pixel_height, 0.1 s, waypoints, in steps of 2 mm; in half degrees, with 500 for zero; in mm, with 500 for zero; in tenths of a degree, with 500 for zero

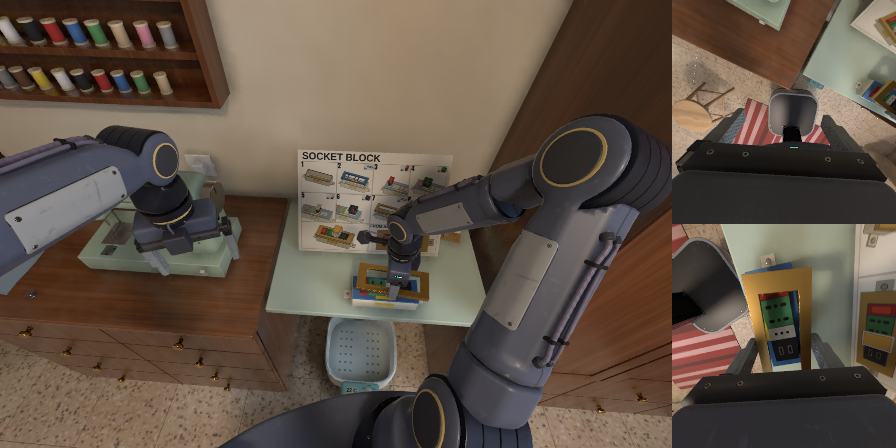R 148 672 389, 0 100 0, 19 0 98, 75. L -240 454 303, 0 100 0, 96 0 28, 110. Base. Camera 1548, 0 76 65, 100 -1 0

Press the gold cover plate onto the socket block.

R386281434500490501490 L199258547500500500500 B500500500
